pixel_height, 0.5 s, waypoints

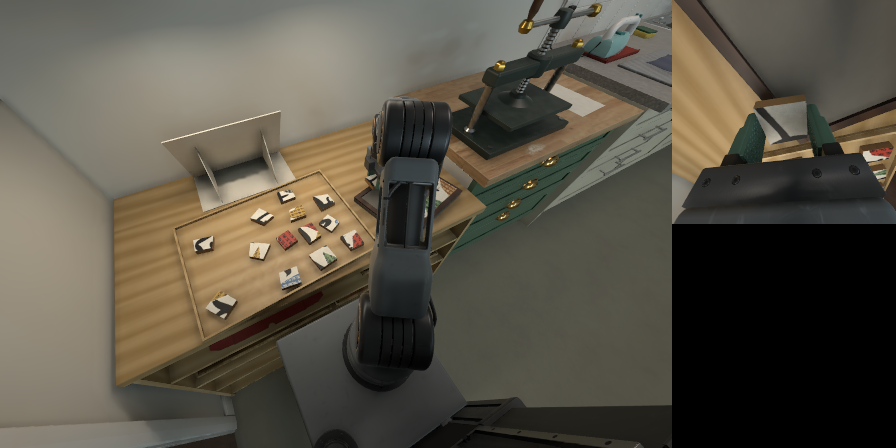R 137 601 624, 0 100 0, 36 0 -93, 52. Base. Head -27 54. Camera 666, 0 81 59, 100 0 0

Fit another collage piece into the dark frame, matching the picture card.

R413180065500598500498 B500500500
